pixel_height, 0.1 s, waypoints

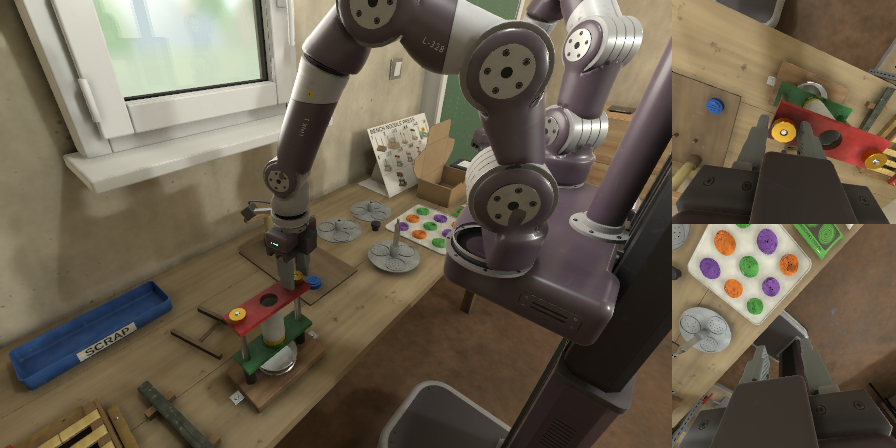R 448 393 926, 0 100 0, 98 0 19, 42. L -77 447 510, 0 100 0, -52 0 -85, 39. Base. Camera 666, 1 53 85, 100 -1 0

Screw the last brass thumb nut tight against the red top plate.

R483170273500499500500 L294275219500525500461 B501500500
